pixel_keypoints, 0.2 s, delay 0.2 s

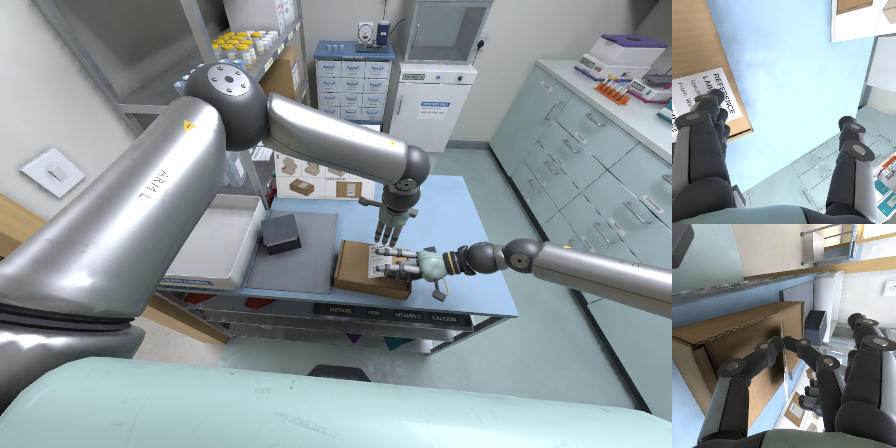R 157 143 642, -86 26 43, -50 -59 -63, 0, tips 0 -8 144, 23 78 145, 0 5 147, -23 86 142. L 170 -15 683, 16 22 96, 34 -93 15, 126, tips 0 76 145, 23 -74 147, 0 -74 147, -23 -75 146. Base. Head 5 52. Camera 1547, 0 -62 -79

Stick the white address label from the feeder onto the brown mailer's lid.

R597561499556576504552569495t500501499i500500500m500497499r500500500 L557478514t500499500i500499499m500500499r500500500 B500500500 E499500
